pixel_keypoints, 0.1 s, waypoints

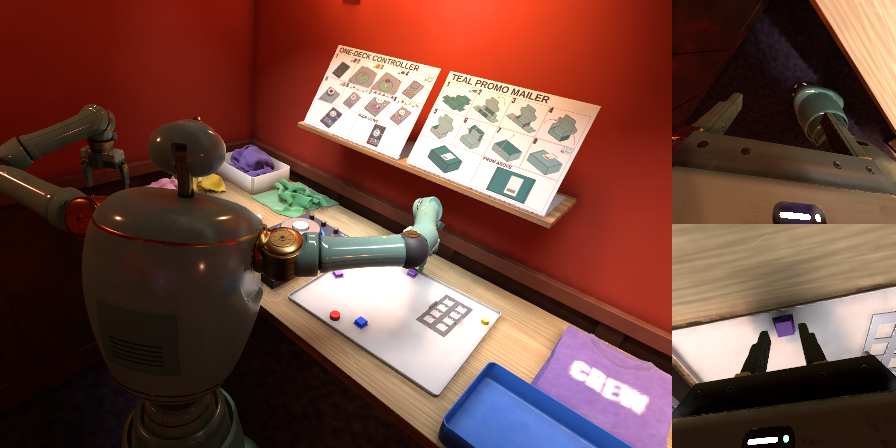R 258 137 1413, -11 87 49, 79 38 -49, 40. L -712 -119 1331, -12 87 49, 98 19 -10, 110. Base. Camera 826, 11 -86 -49

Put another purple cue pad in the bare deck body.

R584519504569559504584570504 L267387500292447500253436500 B500500500
